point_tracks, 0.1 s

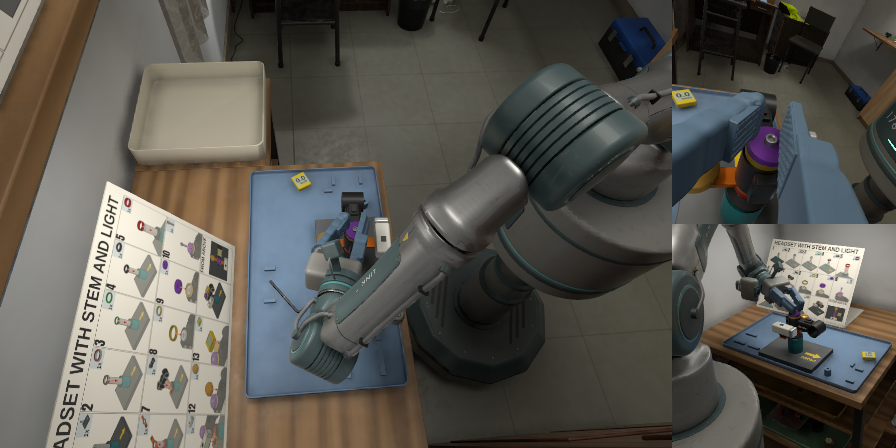R 42 -2 720, 23 -69 68, 97 20 -13, 17. Camera 801, 3 -48 -88
0: (343.9, 274.3, 0.638)
1: (348.6, 220.0, 0.723)
2: (368.7, 224.1, 0.718)

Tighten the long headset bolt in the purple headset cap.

0: (344.4, 273.9, 0.638)
1: (347.0, 219.6, 0.723)
2: (369.8, 223.9, 0.718)
